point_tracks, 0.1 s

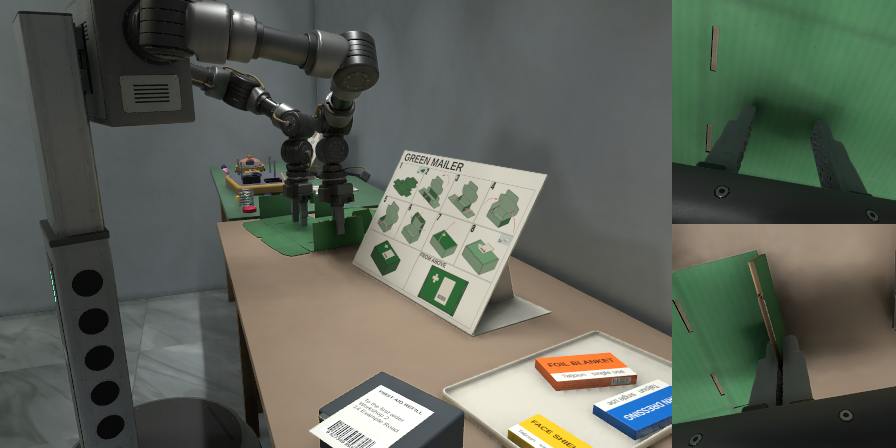R 9 15 1349, 10 99 13, 46 7 -89, 2. L -111 -12 1567, 2 97 26, 47 22 -85, 50. Base. Camera 1200, -2 -96 -26
0: (334.1, 183.2, 1.333)
1: (336.6, 228.3, 1.358)
2: (340.4, 228.9, 1.339)
10: (297.1, 180.4, 1.536)
11: (303.5, 221.6, 1.537)
12: (294.0, 216.7, 1.597)
base: (0.000, 0.000, 0.000)

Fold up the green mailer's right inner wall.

0: (331.6, 185.9, 1.348)
1: (337.3, 231.1, 1.357)
2: (340.8, 230.6, 1.339)
10: (297.2, 181.7, 1.537)
11: (303.6, 222.9, 1.538)
12: (294.1, 217.9, 1.598)
